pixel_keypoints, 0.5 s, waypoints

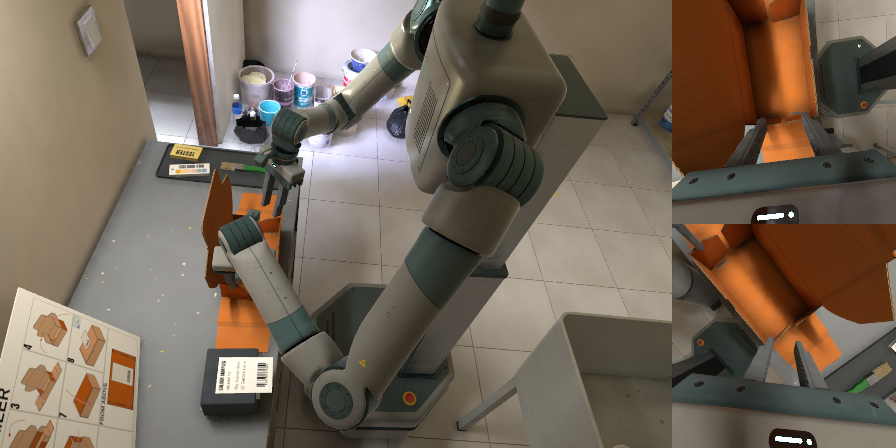R -176 -47 1213, -26 70 66, -68 -62 39, 39. L -210 145 1072, -12 46 88, 99 6 10, 66. Base. Camera 1012, 12 -64 -76

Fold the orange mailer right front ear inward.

R443439496428494494429469505 L410564510432593509394591508 B500500500
